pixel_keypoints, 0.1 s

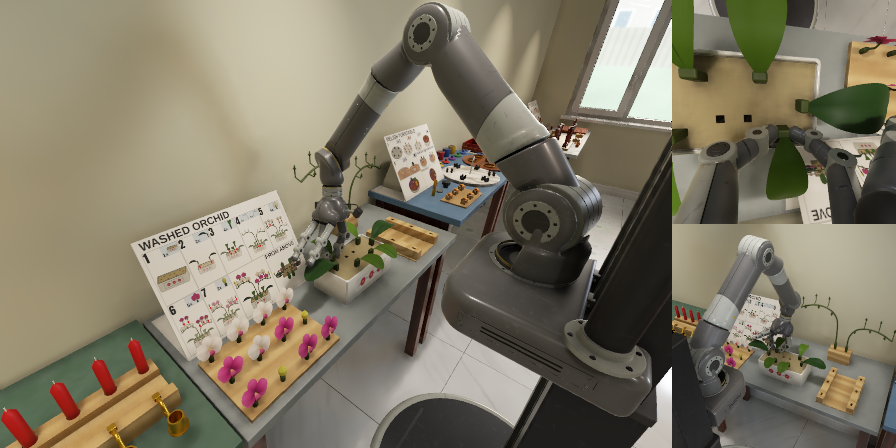R -11 88 972, 0 97 24, -65 18 -74, 12, tips 0 -19 175, 30 126 156, 0 16 178, -30 126 155. Base. Camera 642, 3 -88 -48

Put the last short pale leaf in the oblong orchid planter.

R495484500500539503491544496t500498500i500500500m500502500r500500500 B500500500
